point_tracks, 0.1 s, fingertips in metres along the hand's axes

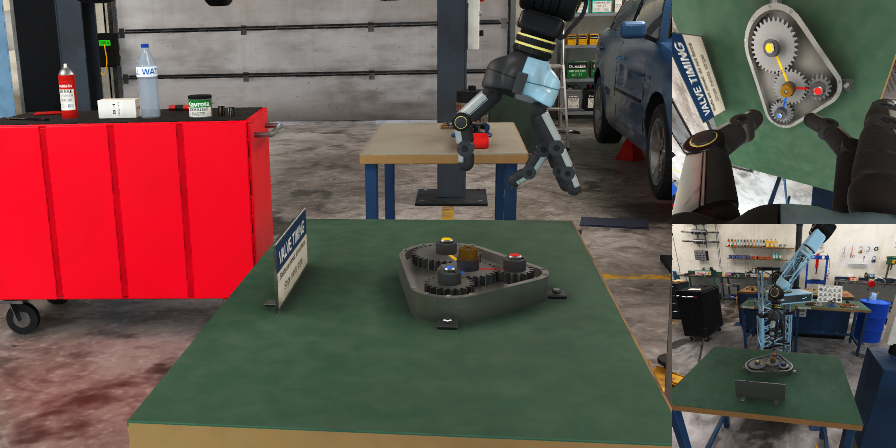R 244 -90 1331, -27 92 27, 93 33 -18, 56, tips 0 -41 176, 30 116 165, 0 38 178, -30 125 157. Camera 446, -3 -97 -24
0: (517.6, 90.3, 1.298)
1: (468.8, 157.2, 1.338)
2: (515.8, 172.5, 1.324)
3 thumb: (0.000, -0.041, 0.176)
4 index: (0.030, 0.116, 0.165)
5 middle: (0.000, 0.038, 0.178)
6 ring: (-0.030, 0.125, 0.157)

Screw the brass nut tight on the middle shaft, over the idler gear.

done
